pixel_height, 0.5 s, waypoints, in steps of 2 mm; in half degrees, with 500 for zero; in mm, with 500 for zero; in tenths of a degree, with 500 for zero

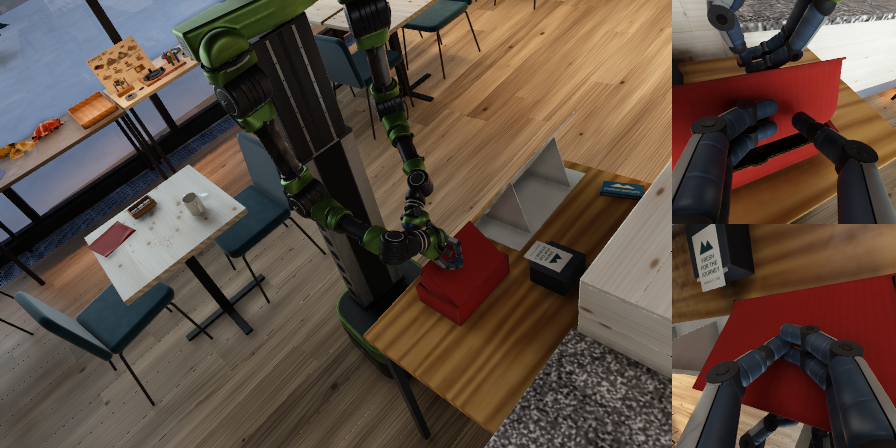R 21 1113 936, 50 86 4, -67 42 -61, 0, tips 0 -4 145, 12 5 146, -12 5 146. L -47 1126 999, 27 42 -87, -96 0 -29, 13, tips 0 16 145, 12 -14 146, -12 -13 146. Base. Camera 2102, -21 66 72, 95 30 0

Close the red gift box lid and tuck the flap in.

R453260485500500500500t500502499i500498499m500499499 L430257467500500500516t500504500i500489500m500489501 B500500500
